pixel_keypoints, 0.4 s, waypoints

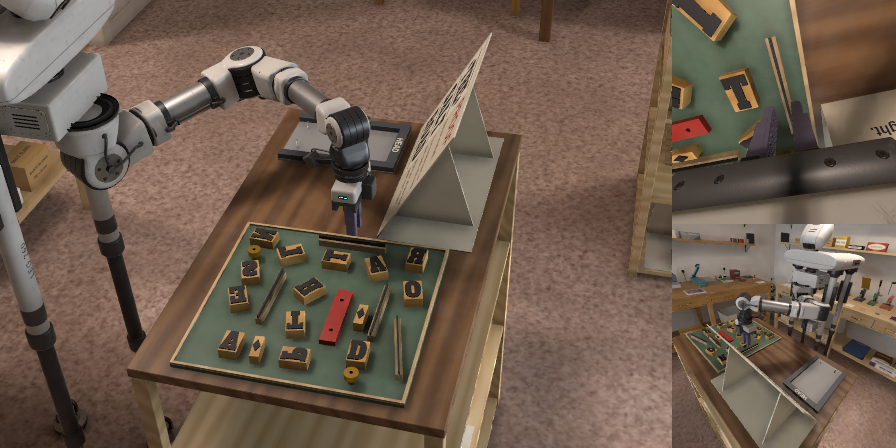R 35 3 1880, 6 79 61, 28 -60 75, 18. Base. Camera 1226, -5 -79 -61

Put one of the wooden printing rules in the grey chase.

R514431504514514504519497504 B500500500
